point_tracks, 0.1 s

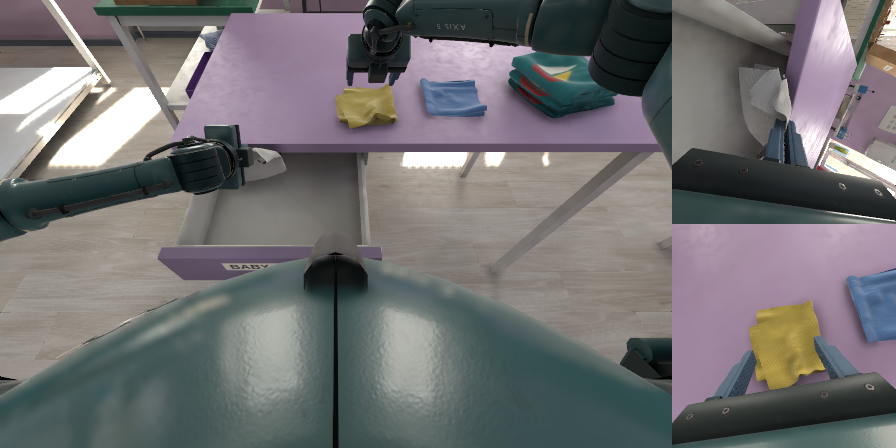R 77 -319 606, 0 -5 100, 100 0 0, 81. L -202 -158 593, -1 -37 93, 1 -93 -37, 4. Base. Head 0 57. Camera 1248, 0 -54 -84
0: (378.8, 45.4, 0.487)
1: (347.1, 78.0, 0.606)
2: (392.9, 77.9, 0.606)
10: (220.1, 158.1, 0.482)
11: (240.7, 143.9, 0.589)
12: (241.9, 155.1, 0.597)
base: (0.000, 0.000, 0.000)
head: (-0.001, 0.999)

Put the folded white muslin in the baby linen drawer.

10: (222.1, 164.6, 0.490)
11: (242.2, 151.2, 0.598)
12: (243.2, 160.6, 0.605)
